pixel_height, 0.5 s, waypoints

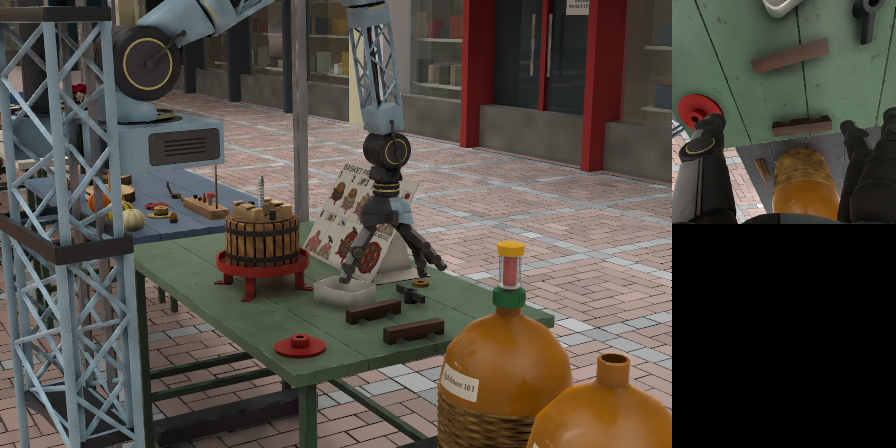R 105 567 1957, -1 100 -1, 96 1 28, 152, tips 0 -93 176, 30 125 157, 0 90 178, -30 125 157. Camera 707, 0 23 97, 100 1 0

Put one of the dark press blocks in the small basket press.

R414304077501477499500t500500500i500500500m500500500r500500500
